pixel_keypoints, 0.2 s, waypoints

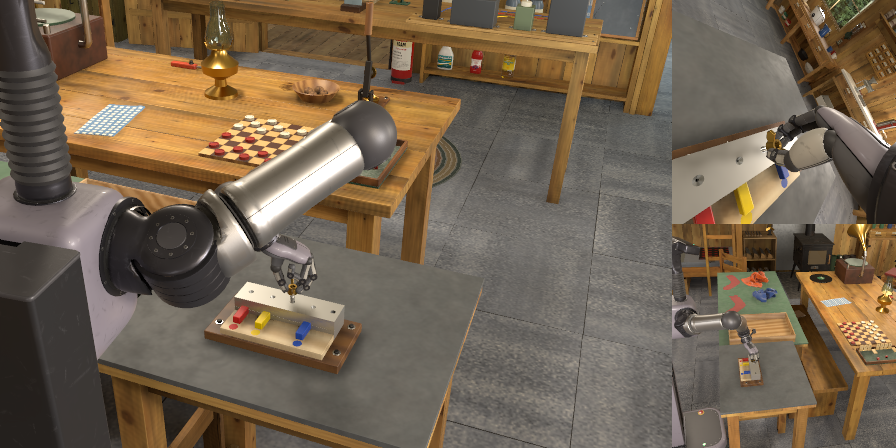R -76 108 1275, -3 87 49, 99 -6 16, 11, tips 13 27 104, 19 51 105, 6 50 105, -8 36 47. Base. Camera 816, 3 -87 -49

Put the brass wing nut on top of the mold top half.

R456508502450597503462596501t501509498i499494498m500496498r500500500 B500500500
